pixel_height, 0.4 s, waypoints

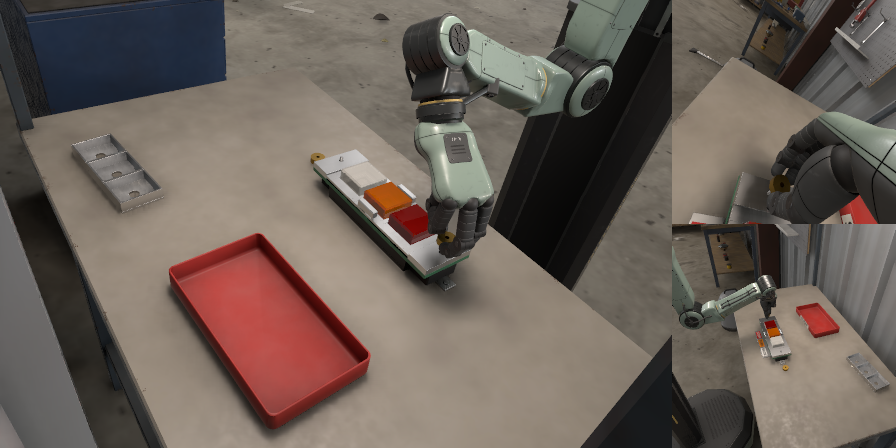R 215 512 587, 0 100 0, 29 0 -96, 19, tips 20 36 149, 31 73 150, 8 75 150, -13 52 68. Base. Camera 597, 7 65 75, 99 -10 0

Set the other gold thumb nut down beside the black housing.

R458237093500529500486t502507498i499495498m500498499r500500500 B500500500
